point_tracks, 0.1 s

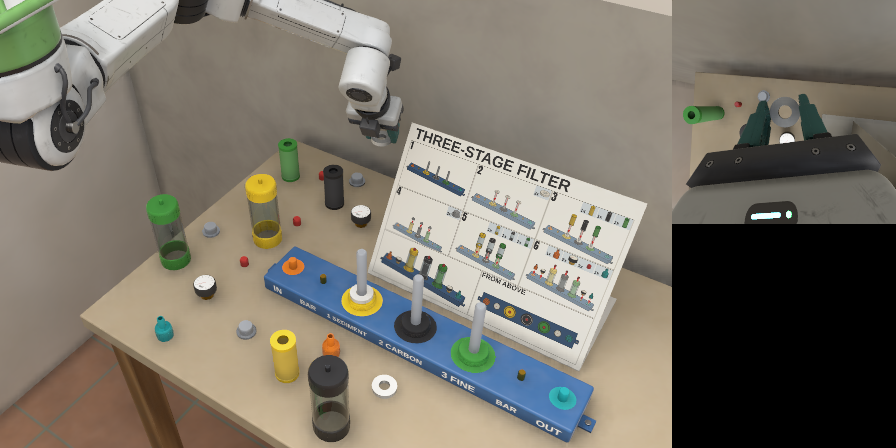R 91 -182 1411, 20 30 93, 94 20 -27, 41. Base. Camera 1002, -3 -74 -68
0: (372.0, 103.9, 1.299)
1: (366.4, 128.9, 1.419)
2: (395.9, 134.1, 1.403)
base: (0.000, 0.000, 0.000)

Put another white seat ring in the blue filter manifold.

0: (369.1, 93.1, 1.249)
1: (364.6, 120.3, 1.368)
2: (392.6, 125.2, 1.353)
